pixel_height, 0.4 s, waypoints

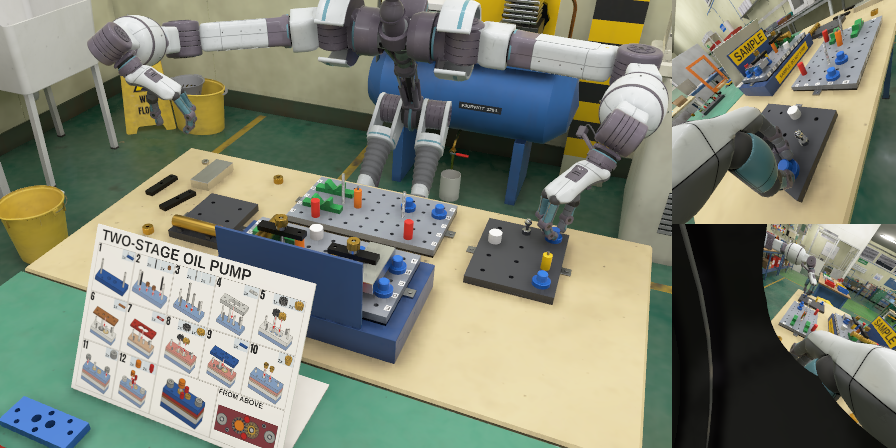R -444 722 1594, 5 99 14, 92 0 -39, 74, tips 22 11 154, 34 105 155, 9 105 155. L 502 825 1225, 0 100 0, 87 0 49, 16, tips 21 -39 153, 34 -74 155, 9 -75 155. Base. Camera 877, 0 55 83, 100 1 0

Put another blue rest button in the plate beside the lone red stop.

R172121155500500500501t500500500i500500500m500500500 L555227053500500500484t501489497i499505498m500506497 B500500500
